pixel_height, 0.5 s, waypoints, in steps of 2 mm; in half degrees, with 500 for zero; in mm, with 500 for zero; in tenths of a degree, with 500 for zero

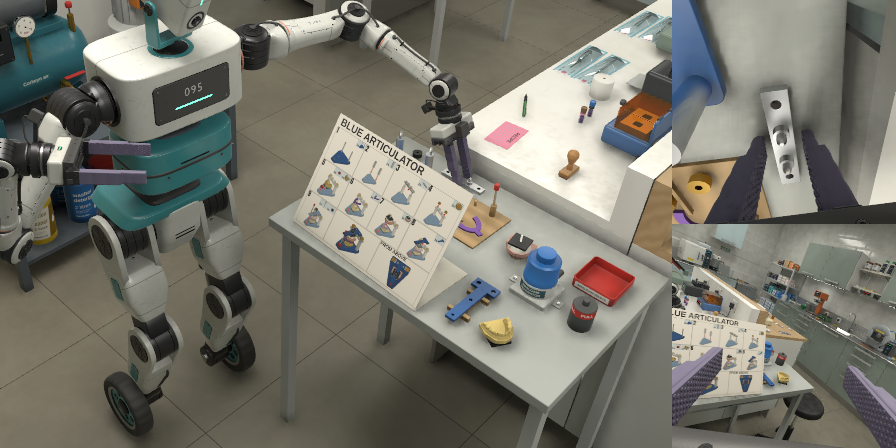R -325 971 1321, 99 7 11, 12 -23 -97, 128. L 413 1360 1846, 29 92 -27, 68 0 73, 38. Base. Camera 2218, 3 64 77, 100 -5 0

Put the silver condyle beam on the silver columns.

L461176429501500500462 B500500500
